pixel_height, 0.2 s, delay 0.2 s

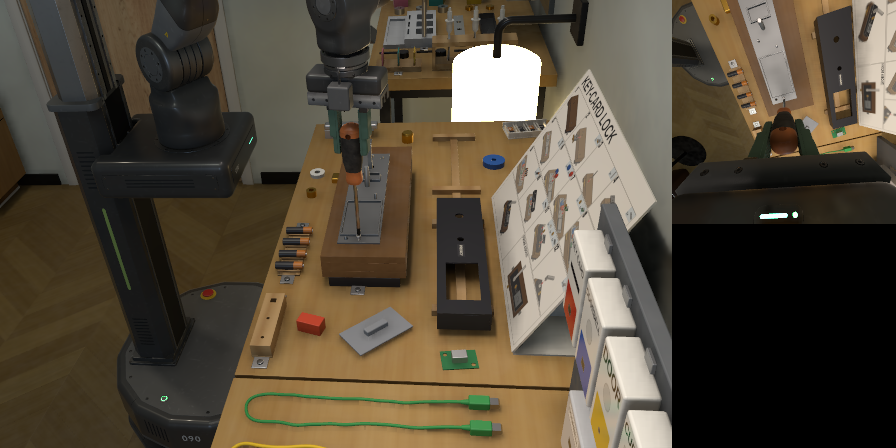R -13 475 911, 0 100 0, 95 0 -31, 31. Camera 721, -4 56 83, 100 8 0

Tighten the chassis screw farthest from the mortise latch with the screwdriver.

R351147240500500500491
